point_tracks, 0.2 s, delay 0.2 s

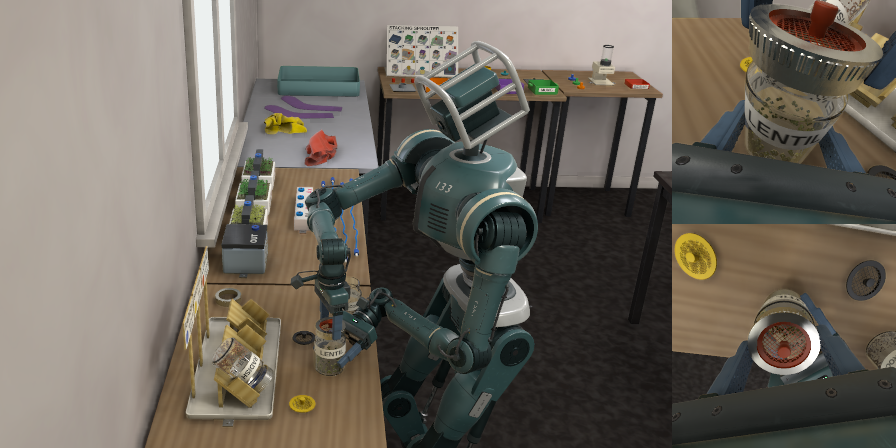R -14 253 1907, -2 90 43, -37 -41 83, 72. L -15 331 1946, -66 60 -45, -72 -32 62, 76. Base. Camera 1193, 2 -90 -44
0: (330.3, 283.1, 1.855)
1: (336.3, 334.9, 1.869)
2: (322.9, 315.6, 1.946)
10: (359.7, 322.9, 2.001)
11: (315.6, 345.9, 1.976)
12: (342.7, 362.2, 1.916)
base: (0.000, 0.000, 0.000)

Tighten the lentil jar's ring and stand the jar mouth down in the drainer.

0: (330.6, 283.5, 1.854)
1: (323.0, 333.8, 1.873)
2: (336.2, 316.9, 1.941)
10: (359.5, 322.8, 2.000)
11: (316.9, 346.6, 1.972)
12: (341.0, 361.1, 1.919)
